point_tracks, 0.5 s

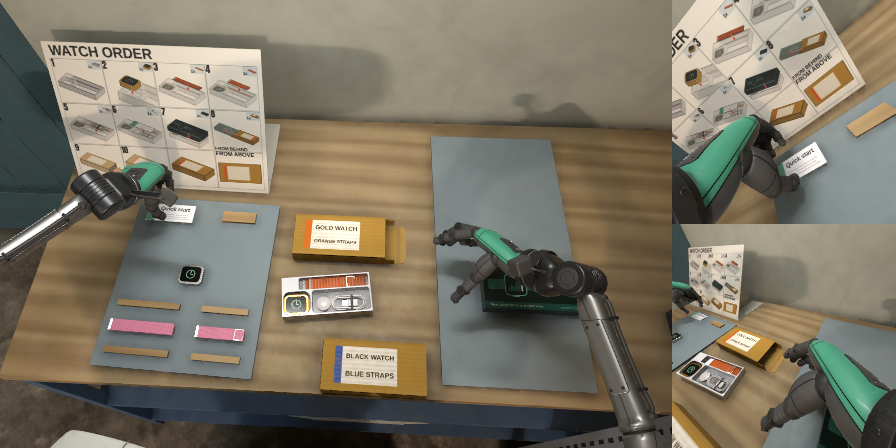R 199 76 860, -61 46 65, -15 -87 48, 95, tips 15 -8 124, 21 101 125, 4 102 125, -12 102 122, -28 99 105. L -344 -46 990, 3 47 88, -9 88 -46, 31, tips 15 -15 124, 15 -78 125, 6 -44 74, -10 -40 66, -21 -39 59. Base. Camera 907, -2 -47 -88
0: (505.5, 236.1, 0.782)
1: (457.0, 296.8, 0.832)
2: (440.2, 237.3, 0.887)
3: (0.015, -0.008, 0.124)
4: (0.021, 0.101, 0.125)
5: (0.004, 0.102, 0.125)
6: (-0.012, 0.102, 0.122)
7: (-0.028, 0.099, 0.105)
10: (142.5, 166.4, 0.883)
11: (161.6, 210.9, 0.978)
12: (167.9, 189.4, 1.001)
13: (0.015, -0.015, 0.124)
14: (0.015, -0.078, 0.125)
15: (0.006, -0.044, 0.074)
16: (-0.010, -0.040, 0.066)
17: (-0.021, -0.039, 0.059)
base: (0.000, 0.000, 0.000)

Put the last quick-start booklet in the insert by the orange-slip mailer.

0: (505.5, 236.1, 0.782)
1: (456.9, 296.7, 0.833)
2: (440.2, 237.4, 0.887)
5: (0.004, 0.103, 0.125)
6: (-0.012, 0.103, 0.122)
7: (-0.028, 0.101, 0.104)
10: (146.6, 177.0, 0.909)
11: (164.6, 219.2, 1.004)
12: (170.7, 197.7, 1.027)
13: (0.015, -0.015, 0.125)
15: (0.006, -0.043, 0.073)
17: (-0.021, -0.039, 0.060)
